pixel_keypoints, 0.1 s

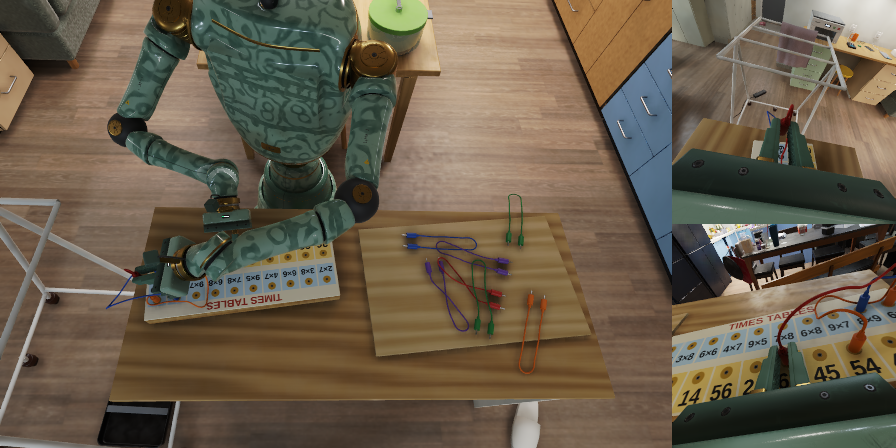R -260 88 968, 11 99 0, -99 11 -11, 13. L -399 105 794, -89 22 40, -1 -89 46, 12. Base. Camera 1849, 4 -46 -89

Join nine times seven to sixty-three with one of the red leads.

R392483508401553509392554511 L348560500307569496305583503 B500500500
